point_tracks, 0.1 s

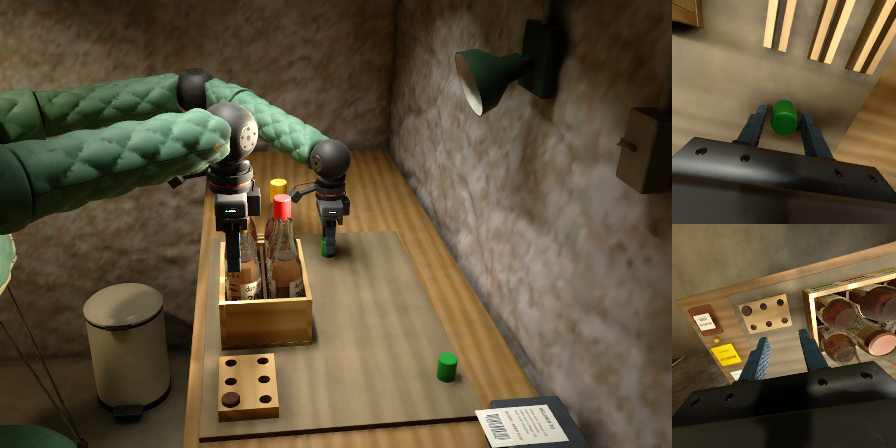R -164 53 1074, -2 90 44, -14 -43 89, 41. L -18 46 1554, -3 90 43, -14 -43 89, 47. Camera 756, 3 -90 -43
0: (229.5, 186.7, 1.022)
1: (233.0, 265.1, 1.047)
2: (232.8, 246.8, 1.102)
10: (328.5, 195.3, 1.502)
11: (325.5, 236.2, 1.584)
12: (329.2, 249.4, 1.525)

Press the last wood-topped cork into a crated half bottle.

0: (227.8, 223.5, 1.013)
1: (231.4, 301.8, 1.037)
2: (231.3, 281.7, 1.092)
10: (328.6, 195.3, 1.503)
11: (325.5, 236.2, 1.585)
12: (329.2, 249.4, 1.525)
